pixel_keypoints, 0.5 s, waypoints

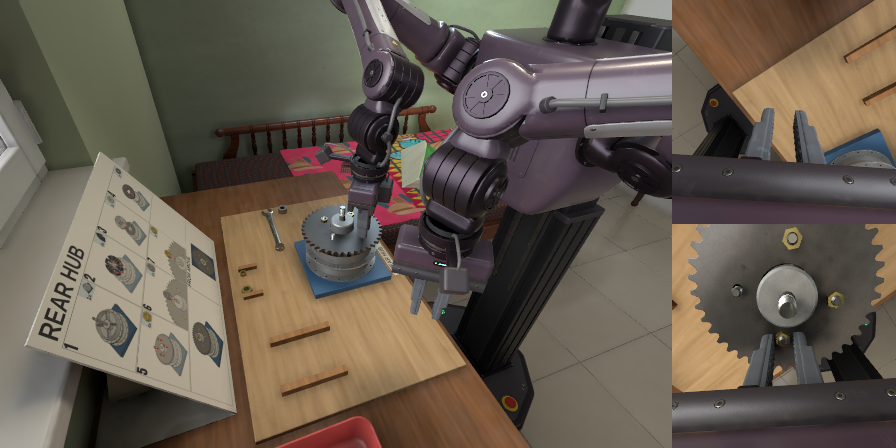R 56 8 682, -2 79 61, 28 -59 76, 18. L 128 117 481, -2 79 61, -96 -20 22, 19. Base. Camera 552, 2 -79 -61

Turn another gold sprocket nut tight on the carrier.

R531425500525510507528498493 L608526499575616499603627499 B501500500
